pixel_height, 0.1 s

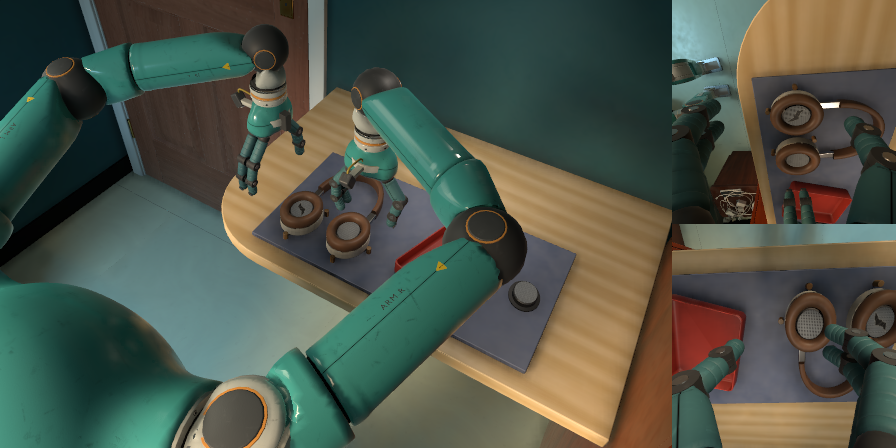R 70 683 688, 0 100 -2, -85 1 52, 78, tips 0 -48 146, 12 47 147, -12 47 147. L -99 667 781, 0 100 0, 63 0 78, 120, tips 0 69 146, 12 -68 147, -12 -68 147. Base. Camera 816, 2 72 69, 100 -2 0

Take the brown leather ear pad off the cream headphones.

R364211115500500500499t500500500i500501500m500501500 L293178122500487499499t500500500i500500500m500500500
